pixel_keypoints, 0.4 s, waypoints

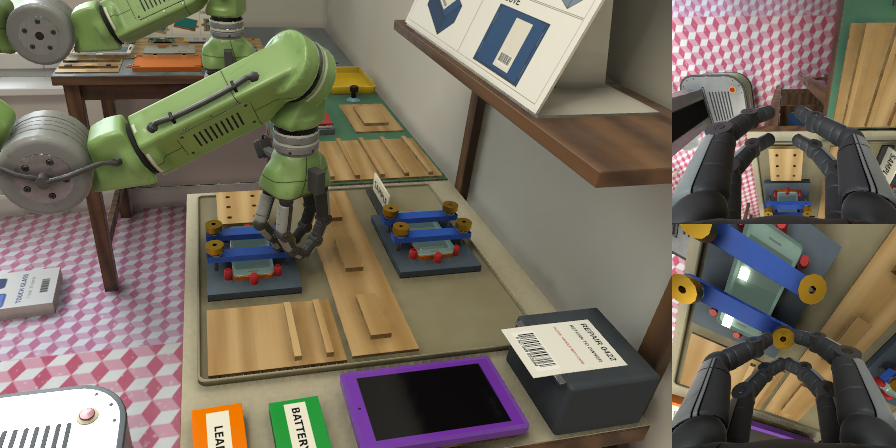R -59 29 812, -5 86 52, 74 -31 59, 17, tips 17 -17 146, 18 16 146, -18 5 146, -18 -4 146. L -200 -207 1075, -5 85 52, 98 -5 17, 21, tips 19 19 147, 18 -18 146, -18 -18 146, -18 18 146. Base. Camera 512, 5 -85 -52

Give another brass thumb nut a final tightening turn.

R456416496447531505462527487t501528485i500462476m500461470r500539470 L392243500t500500500i500500500m500500500r500500500 B500500500
